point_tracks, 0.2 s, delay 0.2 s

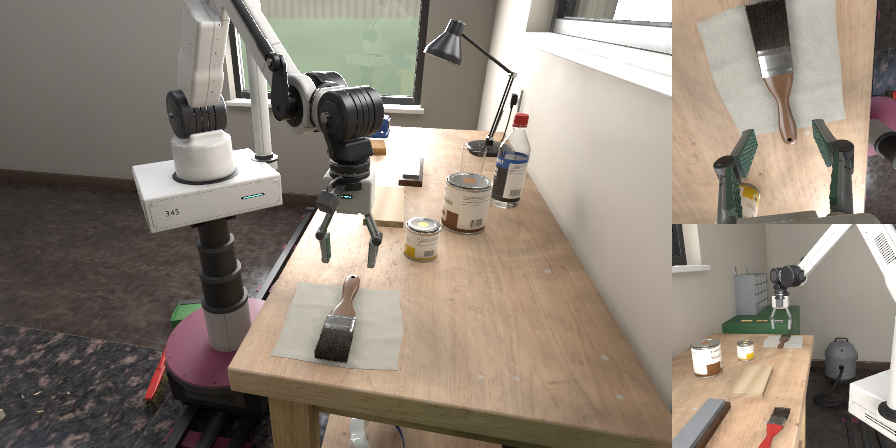R 22 59 714, 1 88 47, -98 -9 18, 67. Base. Camera 479, 0 -89 -46
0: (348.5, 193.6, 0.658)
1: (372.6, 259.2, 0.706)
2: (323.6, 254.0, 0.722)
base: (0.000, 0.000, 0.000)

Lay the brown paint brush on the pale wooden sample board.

0: (348.2, 226.9, 0.686)
1: (368.4, 287.5, 0.735)
2: (327.2, 282.6, 0.748)
